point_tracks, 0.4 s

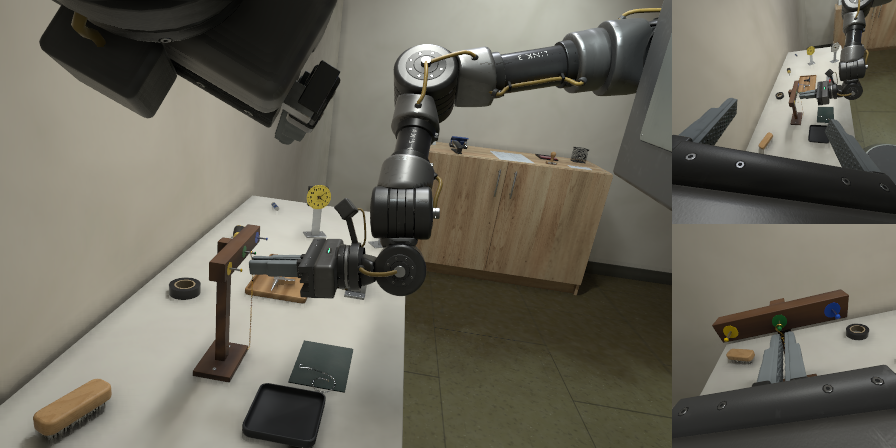R -114 61 714, -99 0 15, 15 -32 94, 5. L -77 -86 262, -18 -1 98, 86 49 16, 110. Camera 1285, 10 -94 -33
0: (338.1, 265.4, 0.695)
1: (255.7, 267.6, 0.702)
2: (260.7, 260.9, 0.725)
10: (151.4, -62.4, 0.144)
11: (297.1, 126.7, 0.273)
12: (81.3, -2.3, 0.252)

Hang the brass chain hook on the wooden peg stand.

0: (337.9, 265.5, 0.696)
1: (254.6, 269.3, 0.698)
2: (261.3, 260.4, 0.730)
10: (150.5, -62.2, 0.145)
11: (296.6, 126.7, 0.273)
12: (80.8, -2.1, 0.252)
